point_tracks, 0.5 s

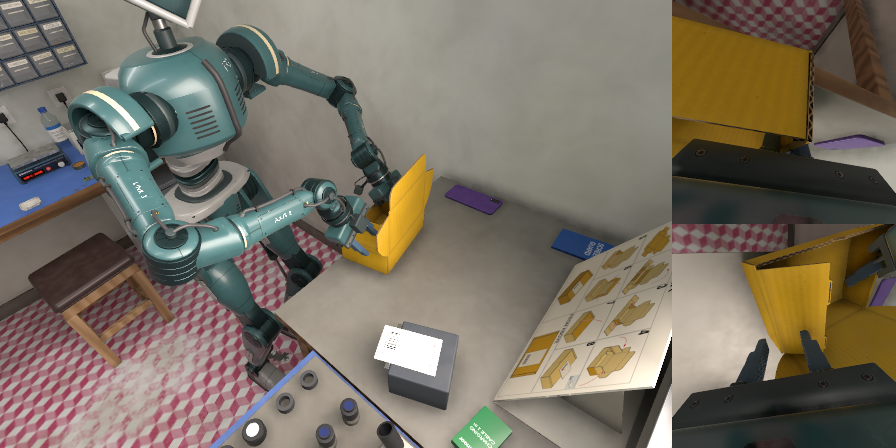R 78 43 902, 55 51 66, 43 -85 29, 45. L 203 -29 1076, 60 78 19, 57 -58 58, 9. Base. Camera 729, -12 -75 -65
0: (340.4, 215.0, 0.823)
1: (361.6, 252.5, 0.893)
2: (372.5, 229.3, 0.912)
10: (381.3, 180.1, 1.053)
11: (407.3, 210.3, 1.085)
12: (402.8, 216.0, 1.068)
base: (0.000, 0.000, 0.000)

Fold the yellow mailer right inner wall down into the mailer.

0: (346.4, 217.0, 0.860)
1: (363.4, 258.5, 0.918)
2: (376.3, 236.2, 0.945)
10: (380.9, 180.0, 1.053)
11: (406.2, 211.3, 1.081)
12: (403.0, 215.2, 1.069)
